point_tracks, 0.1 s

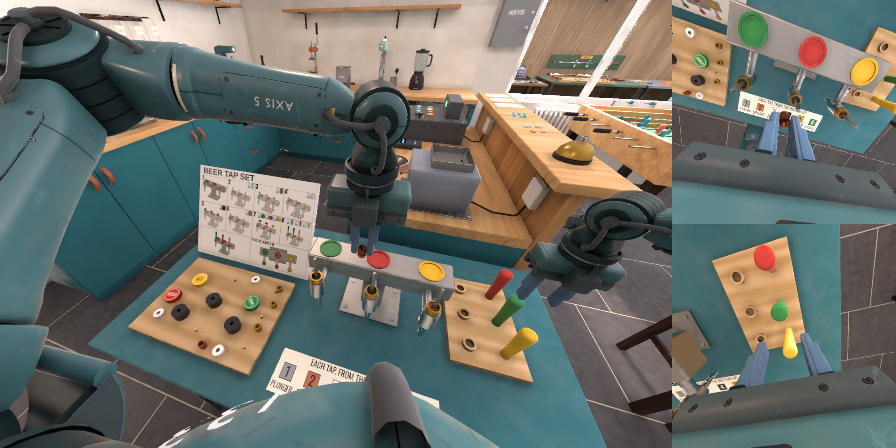R 412 147 456, 0 77 64, 96 19 -22, 46. L 46 38 384, 0 77 64, 98 14 -17, 15. Base. Head 11 40. Camera 591, 0 -77 -64
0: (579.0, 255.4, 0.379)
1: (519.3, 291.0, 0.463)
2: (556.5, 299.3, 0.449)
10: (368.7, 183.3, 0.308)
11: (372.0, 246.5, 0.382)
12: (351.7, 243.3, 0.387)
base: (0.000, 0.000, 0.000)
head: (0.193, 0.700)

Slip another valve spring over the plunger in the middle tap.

0: (578.9, 255.3, 0.379)
1: (519.2, 291.0, 0.463)
2: (556.4, 299.3, 0.449)
10: (384.9, 196.3, 0.312)
11: (381.1, 255.6, 0.387)
12: (369.5, 253.8, 0.390)
